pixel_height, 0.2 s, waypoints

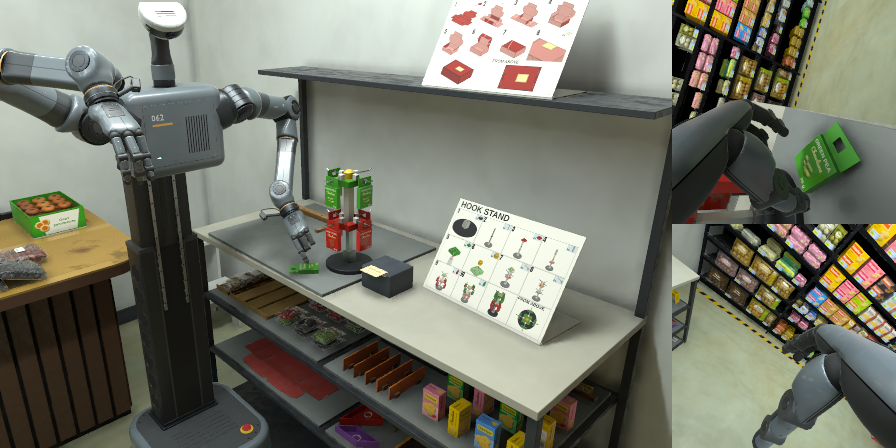R -412 286 1087, 0 100 0, 66 0 -75, 96, tips 17 -13 122, 29 106 123, 6 107 125, -18 107 121. L -105 731 1683, 42 91 2, -20 7 98, 51, tips 17 0 123, 28 -92 125, 6 -44 75, -13 -40 66. Base. Camera 806, 0 35 94, 100 1 0

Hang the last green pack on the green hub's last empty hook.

R131169520 L306252075500501501501t500500500i500500500m500500500r500500500 B500500500
